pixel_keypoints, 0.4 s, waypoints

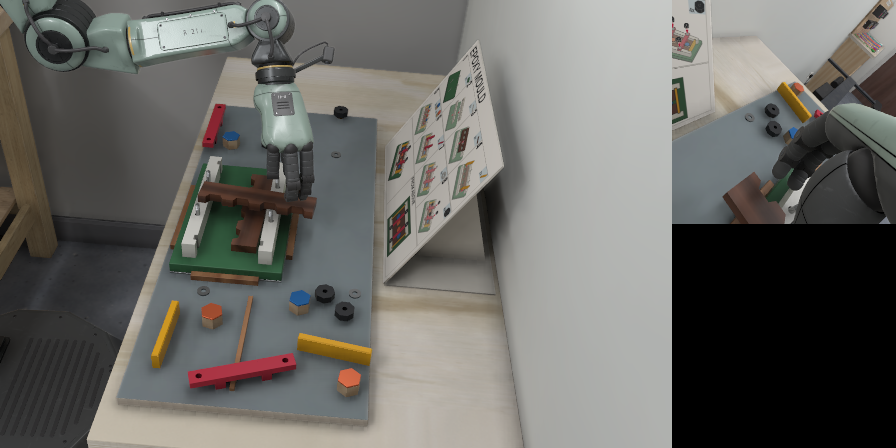R -74 -75 1284, -6 77 64, 22 63 -74, 48, tips 19 23 149, 31 90 150, 8 90 150, -13 48 79. Base. Camera 892, 7 -77 -64

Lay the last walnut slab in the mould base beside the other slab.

R466344499467416501459453496t500500500i500499500m500499500r500500499 B500500500
